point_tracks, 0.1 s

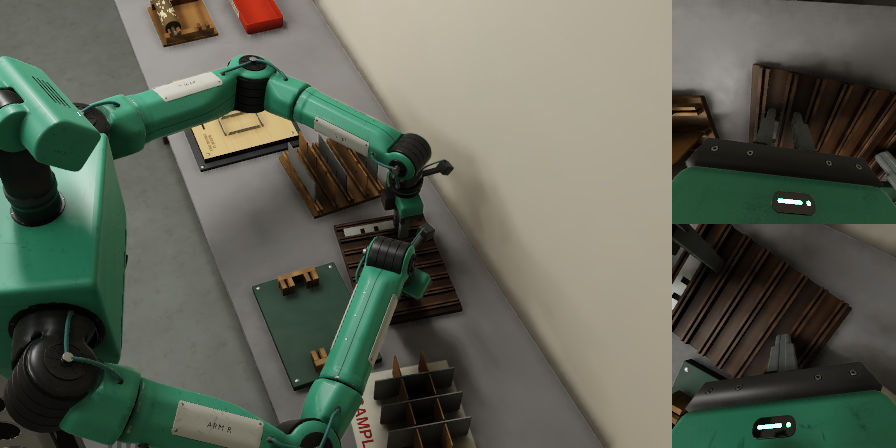R 142 132 1714, 22 34 92, 85 40 -35, 0. L 138 6 1838, -1 66 75, 24 73 -64, 25. Base. Camera 1399, 1 -67 -75
0: (396.9, 272.1, 1.605)
1: (401.8, 287.1, 1.718)
2: (410.6, 291.3, 1.711)
10: (404.1, 186.9, 1.748)
11: (403.0, 233.7, 1.824)
12: (397.0, 218.4, 1.853)
base: (0.000, 0.000, 0.000)

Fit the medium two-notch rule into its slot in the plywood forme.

0: (397.0, 274.3, 1.609)
1: (401.5, 289.5, 1.722)
2: (410.3, 293.8, 1.715)
10: (404.6, 187.3, 1.748)
11: (403.5, 234.1, 1.824)
12: (397.5, 218.8, 1.852)
